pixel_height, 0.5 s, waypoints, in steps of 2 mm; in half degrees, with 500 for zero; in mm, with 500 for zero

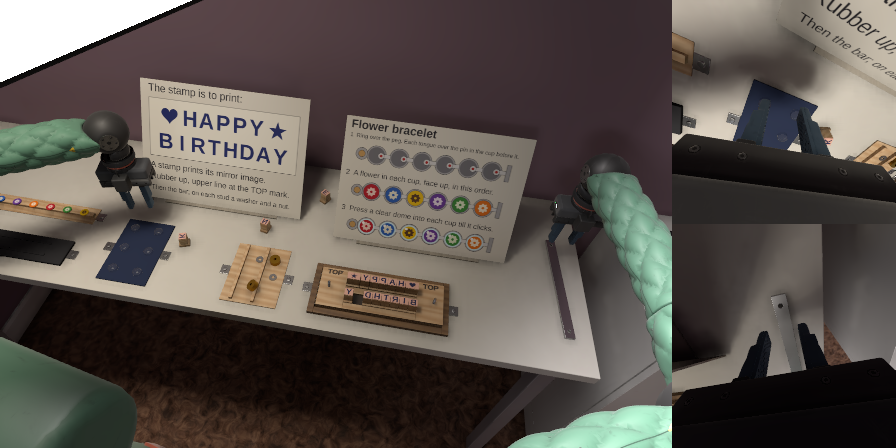R 561 857 668, 0 100 0, 99 0 -12, 36. L -449 850 748, 5 100 -5, 100 -5 4, 36. Camera 1724, 2 78 63, 100 -3 0

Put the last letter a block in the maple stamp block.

R561237433 L108165435507539505500
